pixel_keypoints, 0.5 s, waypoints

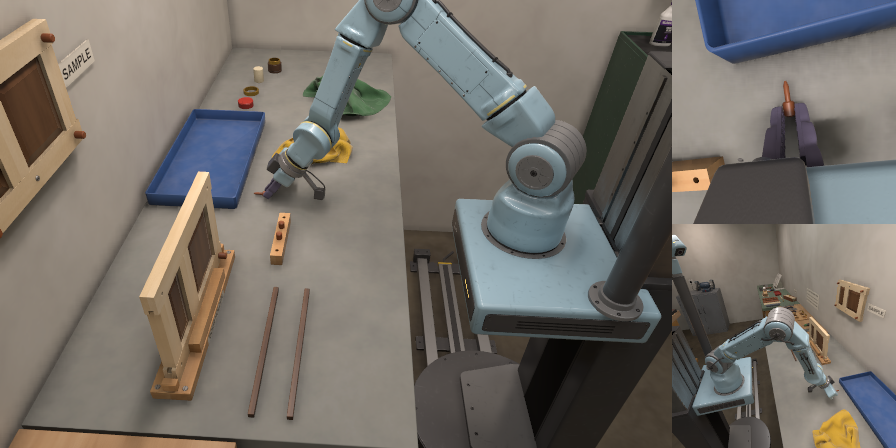R -158 -75 1240, -60 60 53, 5 -63 77, 12. Base. Camera 745, 2 -77 -63

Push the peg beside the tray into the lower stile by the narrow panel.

R461394491432448495432441488 B500500500
